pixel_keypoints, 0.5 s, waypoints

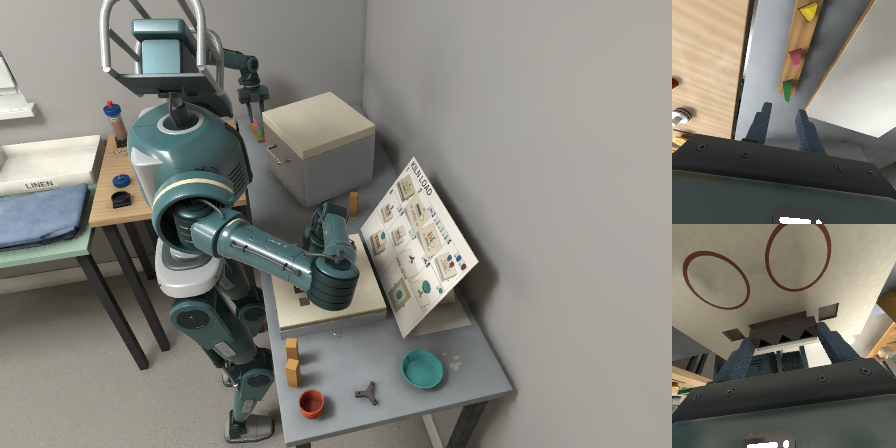R -90 131 1234, -39 72 57, 19 68 -71, 87. L -309 -415 1804, 7 84 53, 93 -25 27, 34. Base. Camera 1038, 0 -73 -69

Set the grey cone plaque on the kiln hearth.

R480524506461550502467591508 L416296499428340500414344500 B500500500
